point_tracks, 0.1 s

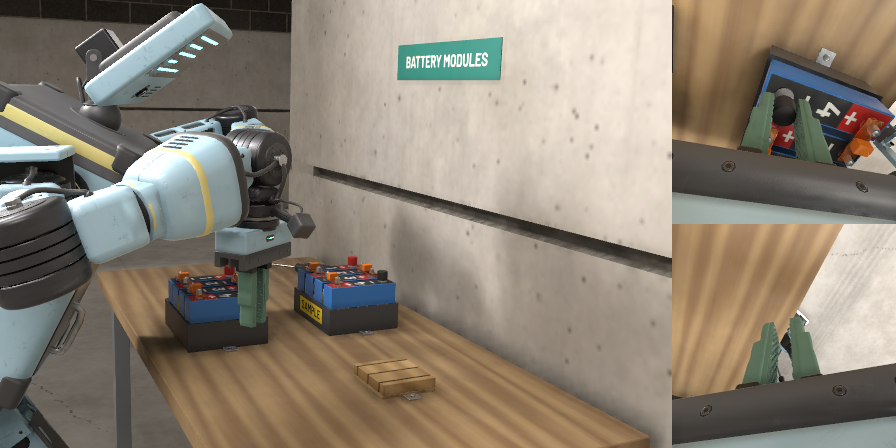R -109 120 1015, -3 98 17, -46 14 -88, 13. L -165 105 1497, -3 98 17, -85 7 -53, 20. Base. Camera 495, 3 -98 -17
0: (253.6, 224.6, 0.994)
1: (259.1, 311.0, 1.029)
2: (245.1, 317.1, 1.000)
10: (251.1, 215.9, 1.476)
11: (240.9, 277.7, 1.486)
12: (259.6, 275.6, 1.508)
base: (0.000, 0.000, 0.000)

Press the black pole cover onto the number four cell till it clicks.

0: (254.0, 224.8, 0.994)
1: (259.3, 311.2, 1.029)
2: (245.3, 317.2, 1.000)
10: (251.7, 219.5, 1.477)
11: (246.3, 280.8, 1.493)
12: (255.6, 279.7, 1.503)
